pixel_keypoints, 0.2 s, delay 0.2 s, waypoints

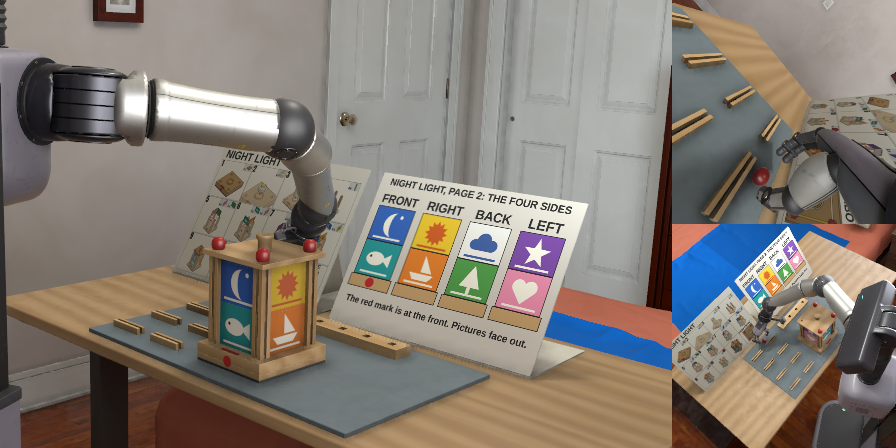R -114 123 1790, -4 98 19, -67 -17 73, 42, tips 13 12 104, 20 66 105, 5 67 105, -8 34 55. Base. Camera 526, 4 -98 -20

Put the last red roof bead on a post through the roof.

R440508500448608502429598498t500506500i500495500m500495500r500500500 B501500500
